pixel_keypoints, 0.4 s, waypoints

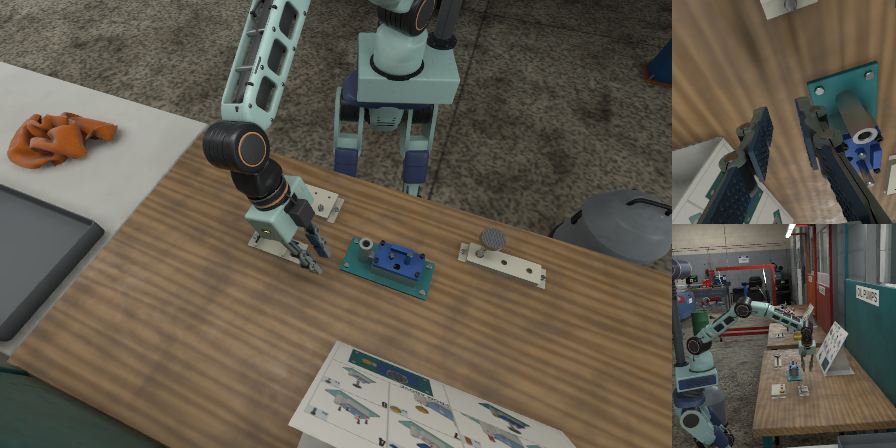R -37 66 646, 35 61 72, 41 -79 46, 26. Base. Camera 681, 1 -52 -85

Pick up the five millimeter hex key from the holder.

R377437637415508585426480588 B500500500
